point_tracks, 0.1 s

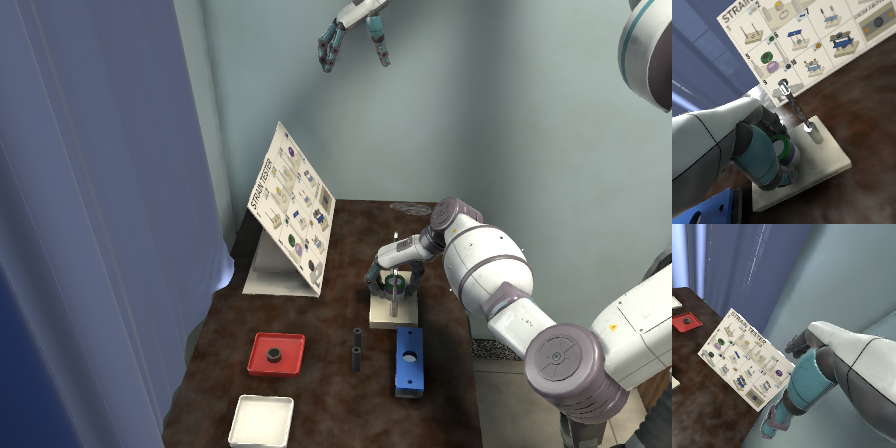R 49 -390 1397, 2 81 59, -99 11 -12, 119, tips 21 -14 152, 30 130 154, 6 130 155. L 139 153 1368, 0 80 60, 100 5 -7, 44, tips 21 -26 153, 34 -90 154, 8 -89 155. Base. Camera 976, -2 -81 -59
0: (355.4, 10.3, 1.326)
1: (383.4, 59.1, 1.405)
2: (326.8, 63.5, 1.389)
3: (0.021, -0.014, 0.152)
4: (0.030, 0.130, 0.154)
5: (0.006, 0.130, 0.155)
10: (397.2, 248.2, 1.296)
11: (407.6, 288.4, 1.366)
12: (380.5, 286.9, 1.370)
13: (0.021, -0.026, 0.153)
14: (0.034, -0.090, 0.154)
15: (0.008, -0.089, 0.155)
base: (0.000, 0.000, 0.000)

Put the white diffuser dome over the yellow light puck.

0: (355.5, 10.1, 1.326)
1: (383.5, 58.9, 1.405)
2: (326.8, 63.3, 1.389)
10: (397.3, 246.5, 1.293)
11: (408.2, 286.8, 1.363)
12: (380.1, 285.3, 1.367)
13: (0.021, -0.023, 0.153)
14: (0.034, -0.093, 0.154)
15: (0.008, -0.092, 0.155)
